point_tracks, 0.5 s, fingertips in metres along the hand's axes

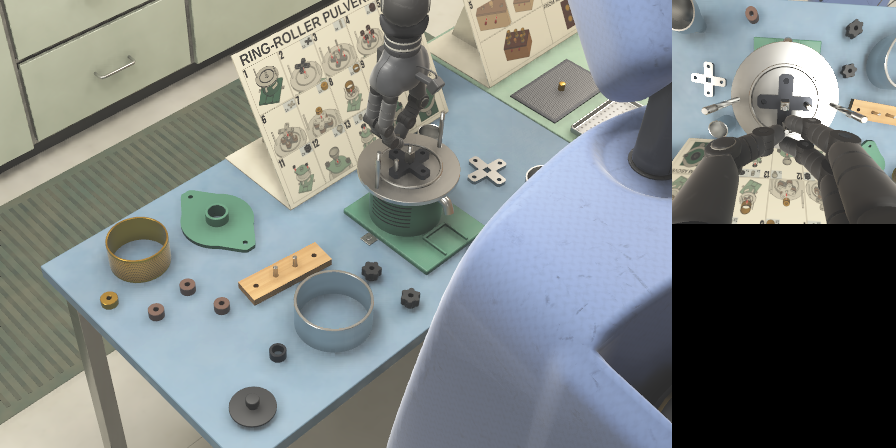R 104 -158 1816, -1 70 71, -73 48 -48, 0, tips 0 -10 176, 15 10 178, -15 5 176. Base. Camera 1360, 1 -70 -71
0: (399.3, 75.0, 1.730)
1: (399.6, 128.4, 1.821)
2: (391.4, 133.5, 1.811)
3 thumb: (0.000, -0.010, 0.176)
4 index: (0.015, 0.010, 0.178)
5 middle: (-0.015, 0.005, 0.176)
base: (0.000, 0.000, 0.000)

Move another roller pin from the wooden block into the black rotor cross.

0: (399.4, 76.4, 1.731)
1: (399.8, 129.7, 1.822)
2: (391.6, 134.8, 1.812)
3 thumb: (0.000, -0.006, 0.173)
4 index: (0.015, 0.003, 0.175)
5 middle: (-0.015, 0.004, 0.175)
